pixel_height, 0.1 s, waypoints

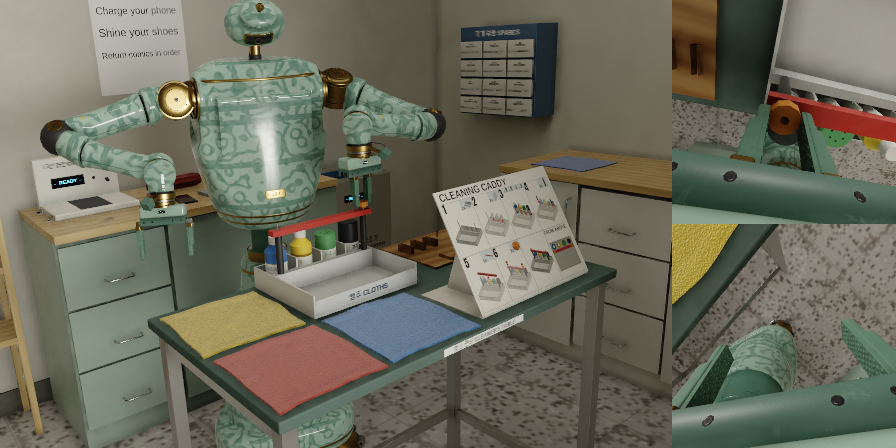R -456 496 1547, 2 99 -16, -100 1 -9, 110. L 49 413 1666, 1 100 -1, -80 1 -60, 29. Base. Camera 610, -1 27 96, 100 5 0

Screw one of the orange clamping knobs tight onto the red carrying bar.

R166251114 L360200194500500501472 B500501500
